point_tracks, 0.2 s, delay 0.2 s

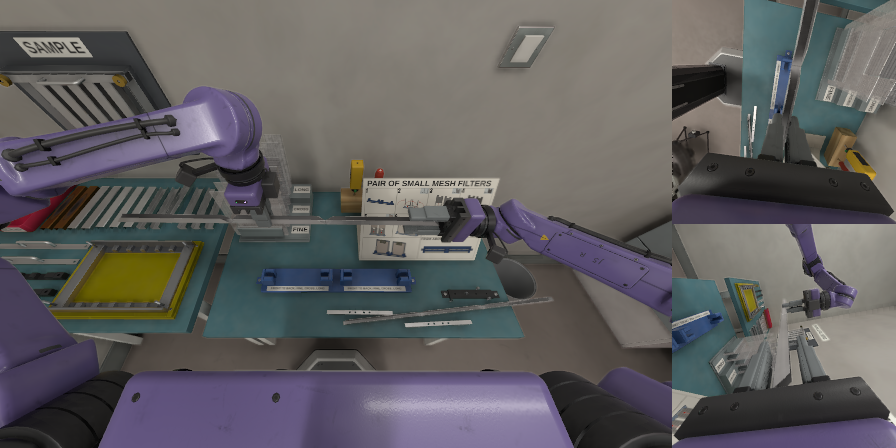R 159 -6 468, -100 0 0, 0 -57 -82, 36. L -148 -13 465, -1 57 82, 1 -82 57, 10. Base. Head 0 55. Camera 1449, 0 -57 -82
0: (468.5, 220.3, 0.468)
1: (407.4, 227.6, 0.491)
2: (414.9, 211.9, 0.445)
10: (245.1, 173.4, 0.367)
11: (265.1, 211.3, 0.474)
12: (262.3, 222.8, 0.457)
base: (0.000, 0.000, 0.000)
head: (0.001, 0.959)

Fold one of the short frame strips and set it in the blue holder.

0: (468.6, 220.3, 0.468)
1: (409.7, 222.9, 0.477)
2: (412.4, 217.2, 0.460)
10: (245.1, 173.4, 0.367)
11: (264.6, 213.0, 0.471)
12: (262.7, 220.9, 0.460)
head: (0.000, 0.959)
